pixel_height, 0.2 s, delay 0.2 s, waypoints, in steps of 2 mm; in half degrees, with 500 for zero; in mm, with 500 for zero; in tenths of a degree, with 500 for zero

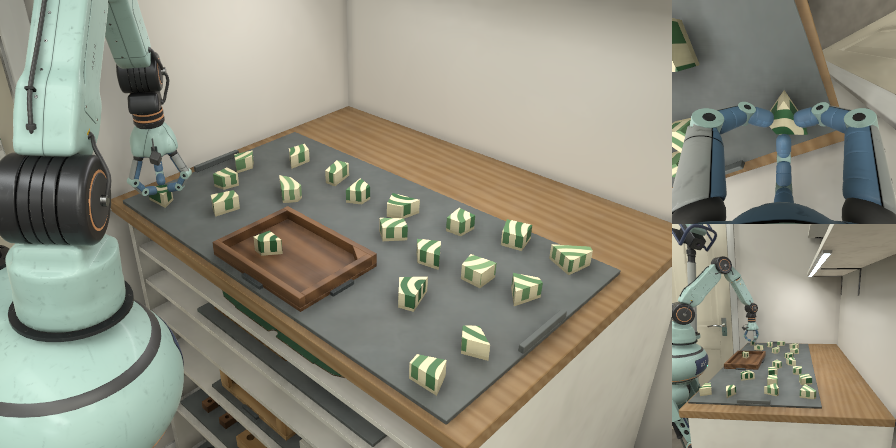R -376 675 1252, 1 100 1, -97 0 24, 26, tips 0 -21 132, 18 10 132, -18 10 132. Base. Camera 1592, -1 52 85, 100 3 0

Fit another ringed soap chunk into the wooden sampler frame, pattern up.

R160182467499501500485t500505498i493496496m508496496 B499500500
